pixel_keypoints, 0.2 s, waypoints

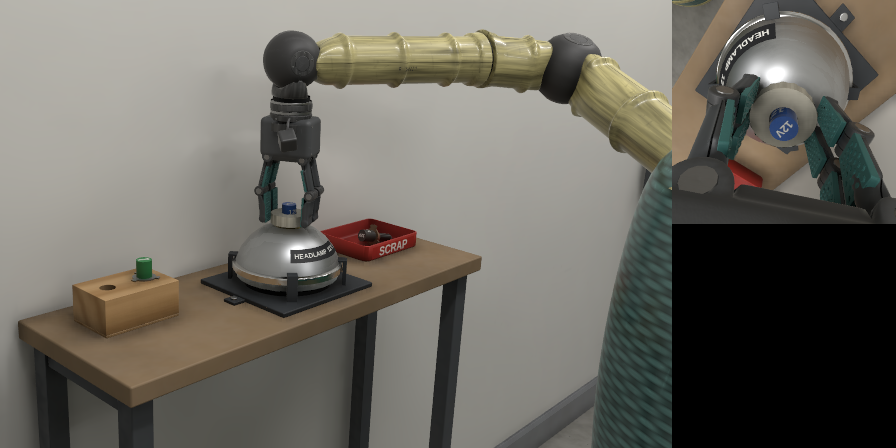R -73 -21 1287, -4 96 29, -95 -12 28, 54. Camera 466, 5 -96 -28

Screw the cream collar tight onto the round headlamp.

R456364500470485491439471509
